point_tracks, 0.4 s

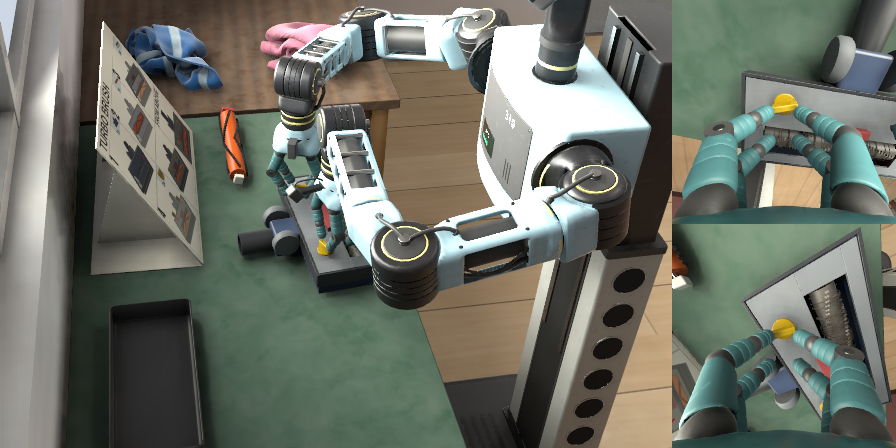R -69 -72 1699, -3 77 63, 98 14 -13, 19, tips 19 -18 131, 19 17 131, -19 17 131, -19 -18 131. L 0 19 1595, -4 77 63, -43 -58 69, 19, tips 18 18 131, 19 -18 131, -19 -17 131, -19 17 131. Base. Camera 1905, 4 -77 -63
0: (297.1, 127.7, 1.623)
1: (286.6, 181.7, 1.701)
2: (307.5, 184.6, 1.696)
3: (0.019, -0.018, 0.131)
4: (0.019, 0.017, 0.131)
5: (-0.019, 0.017, 0.131)
6: (-0.019, -0.018, 0.131)
10: (337.9, 177.3, 1.519)
11: (330.2, 227.3, 1.608)
12: (340.0, 240.9, 1.581)
13: (0.018, 0.018, 0.131)
14: (0.019, -0.018, 0.131)
15: (-0.019, -0.017, 0.131)
16: (-0.019, 0.017, 0.131)
base: (0.000, 0.000, 0.000)

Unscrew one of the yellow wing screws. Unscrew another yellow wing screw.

0: (289.7, 131.1, 1.637)
1: (286.5, 181.8, 1.723)
2: (293.2, 190.1, 1.704)
3: (0.019, -0.013, 0.131)
4: (0.019, 0.012, 0.131)
5: (-0.019, 0.012, 0.131)
6: (-0.019, -0.013, 0.131)
10: (337.2, 189.2, 1.515)
11: (339.0, 240.3, 1.602)
12: (330.7, 251.1, 1.579)
13: (0.018, 0.014, 0.131)
14: (0.019, -0.016, 0.131)
15: (-0.019, -0.012, 0.131)
16: (-0.019, 0.012, 0.131)
